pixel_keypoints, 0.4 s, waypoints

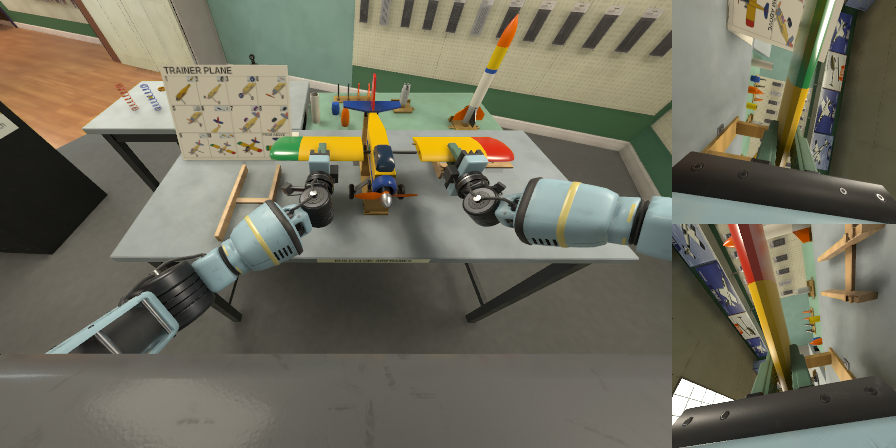R 320 -203 624, -5 -80 60, 1 60 80, 17. L -37 -203 624, 2 -80 60, 0 -60 -80, 17. Base. Head 0 53. Camera 524, 0 -60 -80

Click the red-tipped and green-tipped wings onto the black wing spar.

R619433499604384510601394489 L486434501488385510488394489 B500500500
